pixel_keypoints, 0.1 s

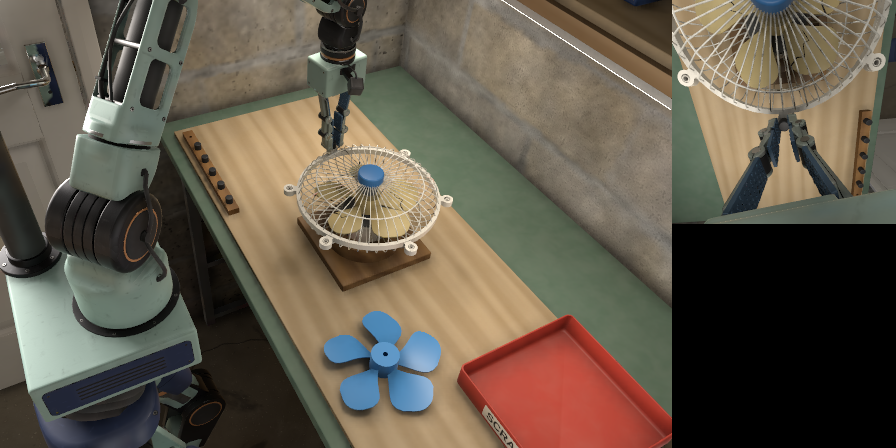R -7 -173 1226, -5 71 70, -78 41 -47, 14. Base. Camera 913, 5 -71 -70

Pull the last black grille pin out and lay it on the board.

R499285494500363490491363500 B500500500
